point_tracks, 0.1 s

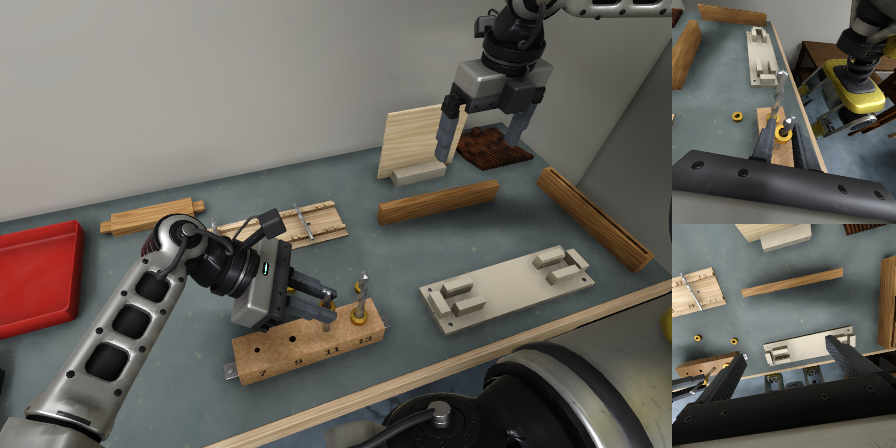R 208 -117 574, -2 67 74, 94 -23 24, 110. L -14 110 535, 81 40 44, -1 74 -67, 23. Base. Camera 577, 3 -67 -74
0: (505.5, 63.1, 0.485)
1: (438.2, 151.3, 0.558)
2: (514.0, 135.0, 0.590)
10: (245.4, 273.2, 0.482)
11: (324.6, 317.9, 0.520)
12: (325.4, 290.2, 0.549)
base: (0.000, 0.000, 0.000)

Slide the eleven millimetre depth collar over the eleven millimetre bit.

0: (505.3, 63.2, 0.485)
1: (438.0, 151.4, 0.558)
2: (513.9, 135.1, 0.590)
10: (248.6, 285.8, 0.503)
11: (324.7, 320.6, 0.549)
12: (325.1, 307.5, 0.562)
